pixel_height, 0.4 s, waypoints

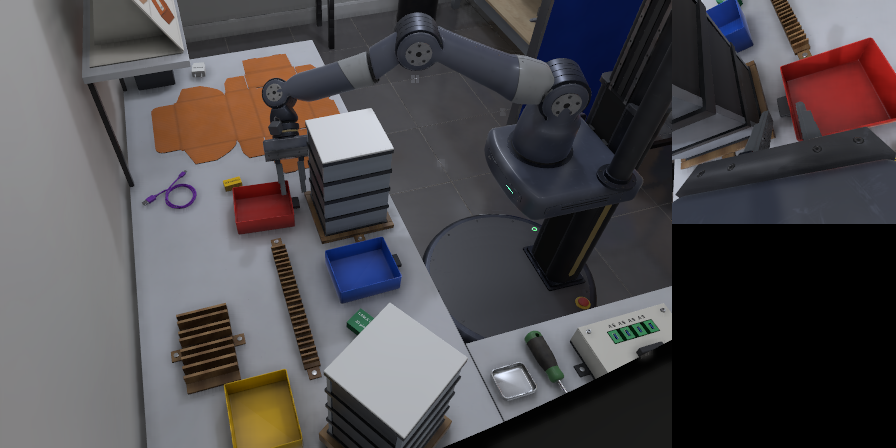R -107 925 914, 14 69 -71, -98 0 -19, 36. Base. Camera 969, 0 76 66, 100 1 0

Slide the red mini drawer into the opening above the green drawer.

R294200023500500500500
